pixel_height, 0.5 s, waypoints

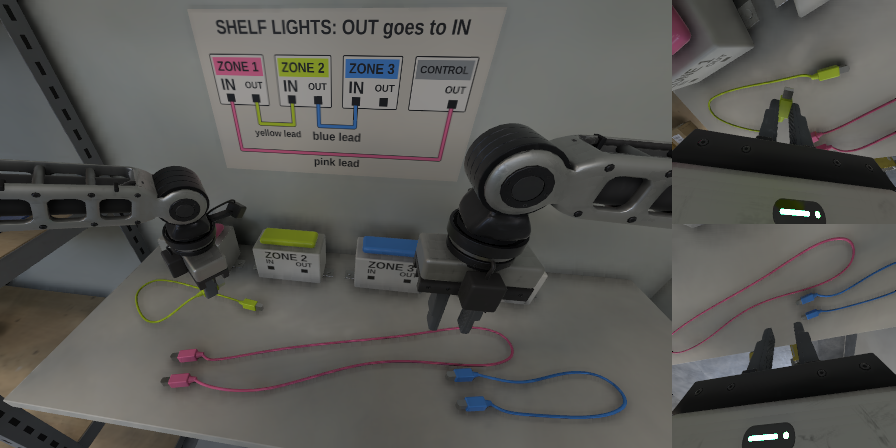R 145 305 211, 0 100 0, 99 0 -12, 28. L -234 387 337, -14 98 12, 68 18 -71, 15. Base. Head -3 36. Camera 451, 0 59 81, 100 0 0

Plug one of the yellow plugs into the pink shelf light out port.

R448319146 L193273054490426485485
